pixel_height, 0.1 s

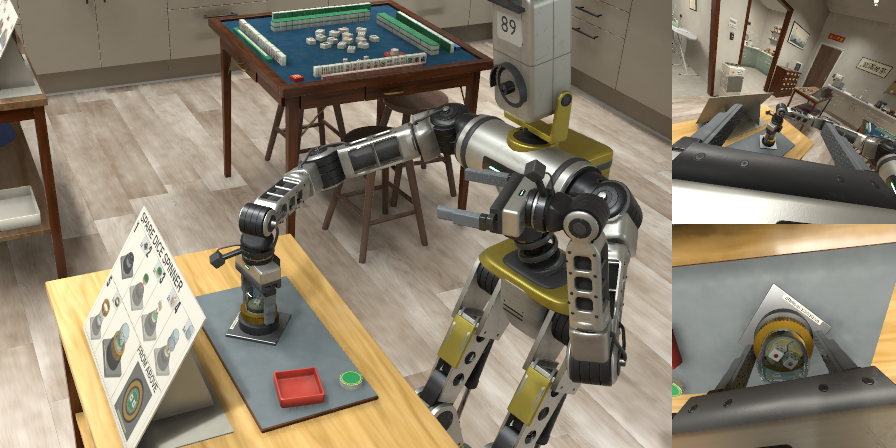R -131 1096 1573, 0 100 0, -55 0 84, 81. L 221 689 1326, -88 7 48, 47 -13 87, 110. Base. Camera 1155, 1 49 87, 100 -3 0

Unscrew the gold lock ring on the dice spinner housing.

R257307059500500500486 L458193467 B500500500
